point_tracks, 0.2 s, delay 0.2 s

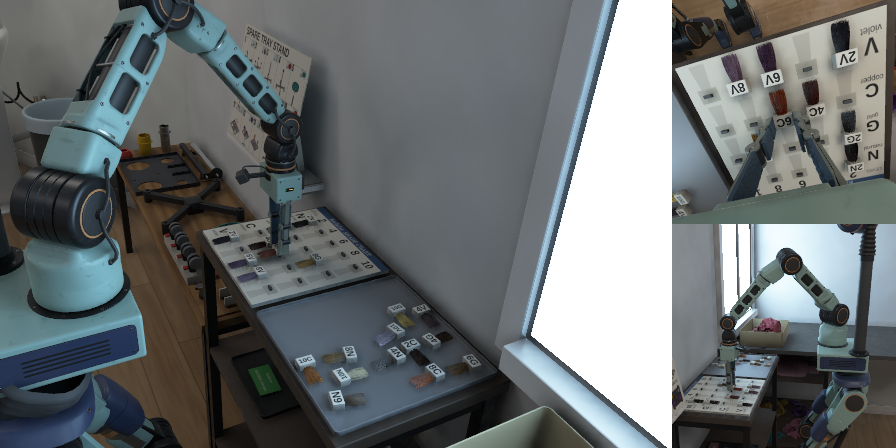R -129 40 1383, -6 87 48, -48 -45 76, 31. Base. Camera 760, 5 -87 -48
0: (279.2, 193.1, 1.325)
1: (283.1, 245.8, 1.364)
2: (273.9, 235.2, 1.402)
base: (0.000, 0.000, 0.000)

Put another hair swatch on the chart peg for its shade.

0: (279.0, 198.0, 1.331)
1: (280.2, 247.2, 1.381)
2: (276.4, 242.8, 1.397)
